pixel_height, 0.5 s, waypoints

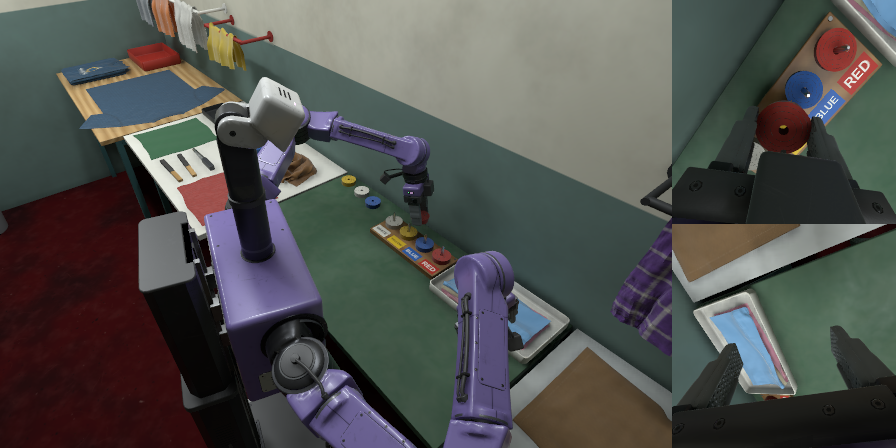R 281 703 519, 28 94 20, -85 34 -41, 93. L 225 777 985, 18 98 -10, -44 -1 -90, 53. Base. Camera 887, -2 63 78, 100 3 0

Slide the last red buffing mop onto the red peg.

R487328183 L439234097500496499499 B500500500
